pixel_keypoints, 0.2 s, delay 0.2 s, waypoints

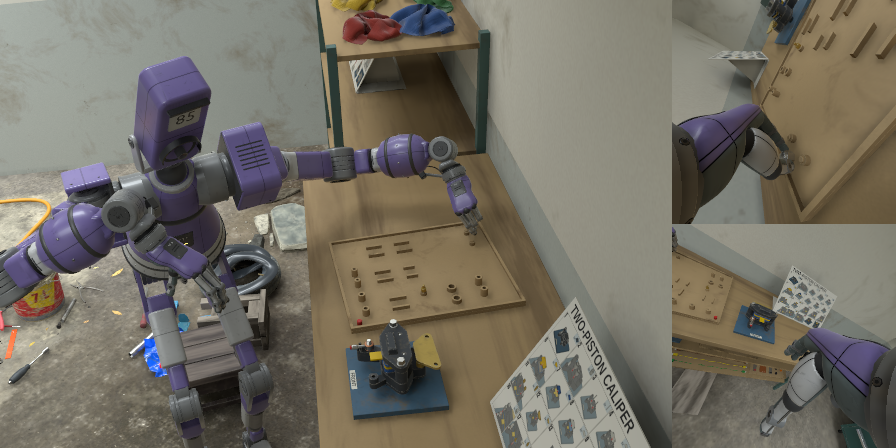R -274 140 1499, 8 83 55, 94 11 -31, 96, tips 15 -12 123, 21 106 124, 4 106 125, -13 107 122. L 364 11 2027, 47 75 45, 0 -52 86, 4, tips 14 -33 124, 16 -60 125, 6 -44 69, -10 -41 61. Base. Camera 2014, -7 -83 -55

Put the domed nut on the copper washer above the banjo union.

R349531500 L617450498634499496635504500t501494499i501505499m500500498r500500499 B500500500
